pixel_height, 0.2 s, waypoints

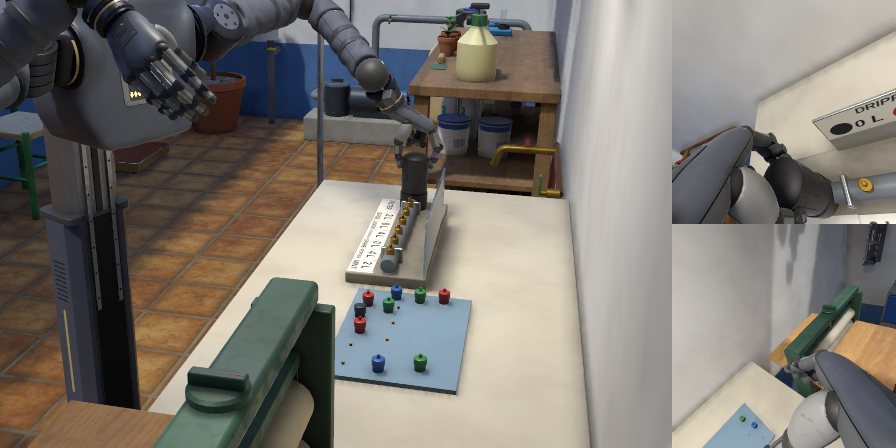R -179 247 1138, 71 67 23, 21 11 -97, 96, tips 15 -12 123, 21 106 124, 4 106 125, -13 107 122, -28 104 102. L 187 563 1826, 0 100 1, -99 0 -13, 50, tips 15 -12 124, 24 -78 125, 5 -78 125, -9 -39 59, -21 -39 53. Base. Camera 696, 0 36 93, 100 -1 0

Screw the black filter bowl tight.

R201085449 L415161132499546500485t501477496i499511498m501511498r500499498l500499498 B500500500
